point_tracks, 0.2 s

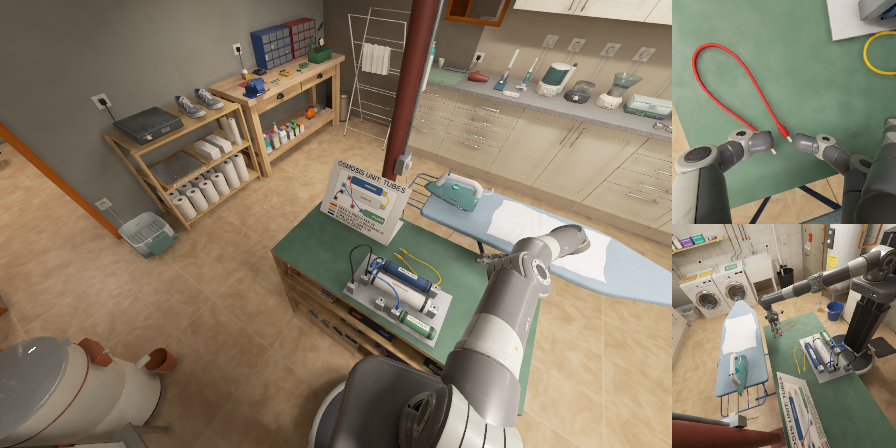R 687 232 994, -26 66 71, -63 -67 39, 24, tips 0 -25 158, 30 125 157, 0 22 160, -30 122 159. Base. Camera 997, 0 -65 -76
0: (528.2, 264.4, 0.909)
1: (508.9, 284.4, 0.985)
2: (499.2, 276.1, 1.002)
3: (0.000, -0.025, 0.158)
4: (0.030, 0.125, 0.157)
5: (0.000, 0.022, 0.160)
6: (-0.030, 0.122, 0.159)
base: (0.000, 0.000, 0.000)

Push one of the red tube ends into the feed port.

0: (528.6, 263.8, 0.909)
1: (511.6, 283.5, 0.989)
2: (501.0, 276.4, 1.004)
5: (0.000, 0.023, 0.160)
6: (-0.030, 0.126, 0.156)
